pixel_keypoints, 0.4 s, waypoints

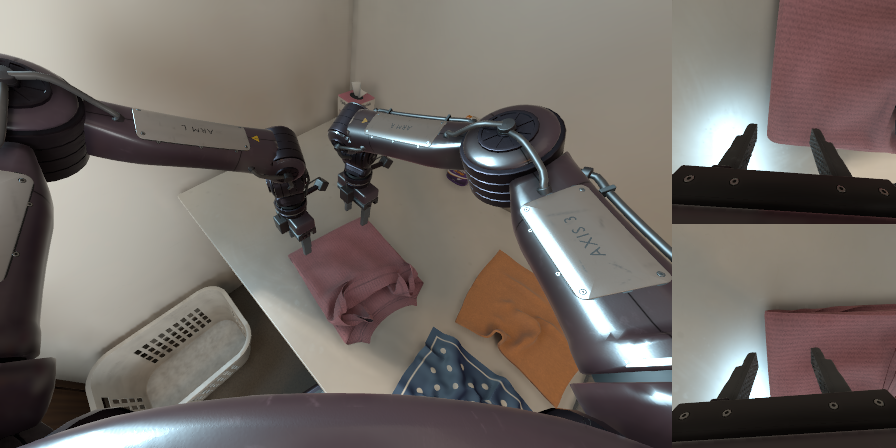R 57 -30 723, 3 64 77, 59 61 -53, 61. L -94 45 663, 3 65 76, 59 60 -53, 61. Base. Head 0 52. Camera 630, 0 -62 -79

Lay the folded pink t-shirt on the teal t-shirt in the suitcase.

R517454576509487563526510562 L460494585475552568460525569 B500500500 E500500
